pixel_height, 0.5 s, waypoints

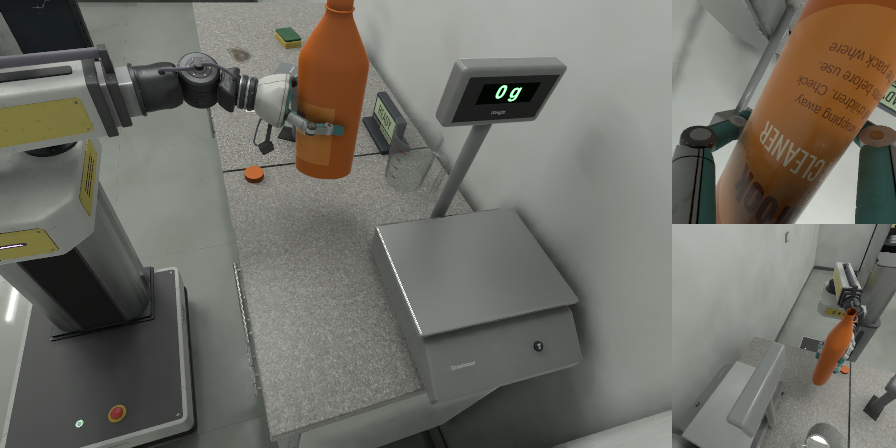R 46 417 614, 98 18 2, -3 1 100, 82, tips 0 -46 149, 45 27 146, -40 26 146. Camera 660, 9 77 63, 99 -12 0

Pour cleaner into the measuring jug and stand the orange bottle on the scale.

R334102268499500503485t500530492i488480497m508484499
